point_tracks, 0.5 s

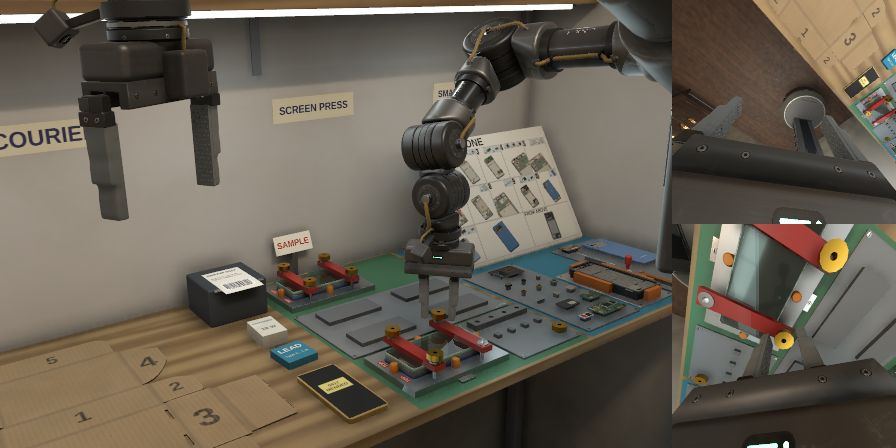R 176 150 1152, 3 96 29, -96 -6 27, 35. L -147 -32 576, 3 96 29, 44 -27 85, 110. Base. Camera 1391, -3 -96 -29
0: (438.9, 243.9, 1.117)
1: (453.7, 311.8, 1.145)
2: (421.5, 308.8, 1.160)
10: (148.4, 40.7, 0.541)
11: (209.5, 170.2, 0.631)
12: (108.3, 204.8, 0.520)
base: (0.000, 0.000, 0.000)

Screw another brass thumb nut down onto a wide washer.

0: (439.2, 243.9, 1.117)
1: (447.9, 308.1, 1.160)
2: (427.7, 312.4, 1.145)
10: (148.4, 40.6, 0.541)
11: (209.5, 170.1, 0.631)
12: (108.3, 204.7, 0.520)
